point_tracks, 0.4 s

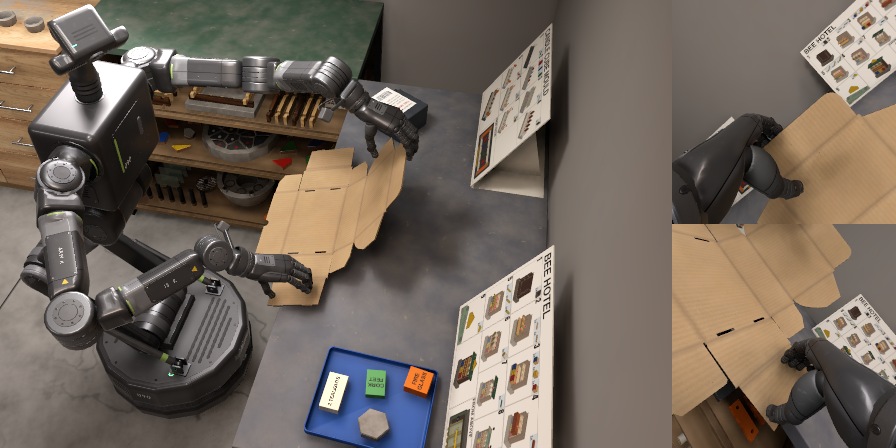R -111 148 1515, 28 68 68, 94 -33 -5, 68, tips 13 5 124, 22 87 125, 4 88 124, -12 90 122, -27 91 108. L 129 -163 1491, 26 71 66, -90 -8 44, 70, tips 15 -4 125, 21 -90 125, 4 -89 125, -12 -90 122, -27 -91 108. Base. Camera 1250, -2 -66 -75
0: (269.7, 253.2, 1.433)
1: (269.9, 292.4, 1.517)
2: (305.0, 280.0, 1.513)
3: (0.013, 0.005, 0.124)
4: (0.022, 0.087, 0.125)
5: (0.004, 0.088, 0.124)
6: (-0.012, 0.090, 0.122)
7: (-0.027, 0.091, 0.108)
10: (380.1, 109.4, 1.412)
11: (372.9, 151.7, 1.511)
12: (409.6, 153.0, 1.472)
13: (0.015, -0.004, 0.125)
14: (0.021, -0.090, 0.125)
15: (0.004, -0.089, 0.125)
16: (-0.012, -0.090, 0.122)
17: (-0.027, -0.091, 0.108)
base: (0.000, 0.000, 0.000)

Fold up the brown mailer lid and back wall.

0: (284.1, 258.9, 1.435)
1: (270.8, 294.3, 1.519)
2: (307.5, 287.3, 1.529)
3: (0.015, 0.006, 0.124)
4: (0.021, 0.089, 0.126)
5: (0.004, 0.088, 0.125)
10: (374.3, 112.4, 1.418)
11: (363.7, 153.0, 1.517)
12: (400.2, 156.2, 1.484)
13: (0.015, -0.003, 0.125)
14: (0.022, -0.087, 0.125)
16: (-0.012, -0.089, 0.122)
